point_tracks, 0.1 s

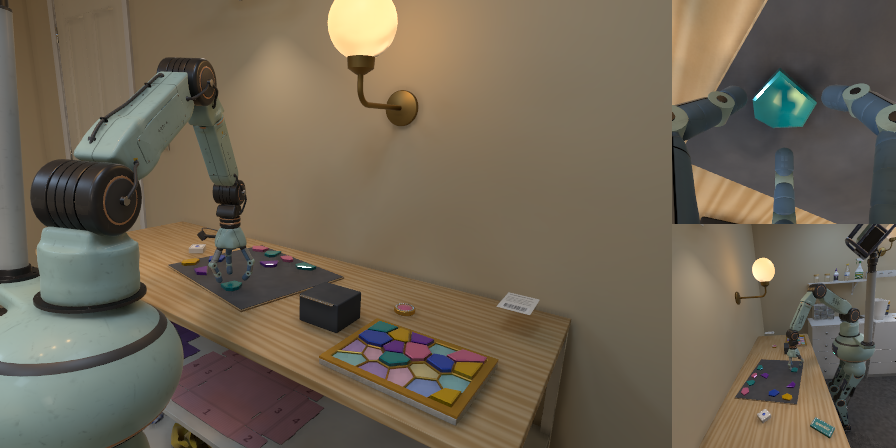R -314 152 1256, -3 97 23, 63 -16 76, 67, tips 0 -41 146, 36 21 146, -36 21 146. Base. Camera 493, 2 -97 -23
0: (229.5, 235.1, 1.228)
1: (218.2, 277.5, 1.223)
2: (242.1, 270.2, 1.289)
3: (0.000, -0.041, 0.146)
4: (0.036, 0.021, 0.146)
5: (-0.036, 0.021, 0.146)
base: (0.000, 0.000, 0.000)

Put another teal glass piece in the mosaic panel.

0: (229.2, 238.9, 1.229)
1: (219.3, 281.1, 1.226)
2: (241.3, 274.0, 1.287)
3: (0.000, -0.037, 0.146)
4: (0.032, 0.019, 0.146)
5: (-0.032, 0.019, 0.146)
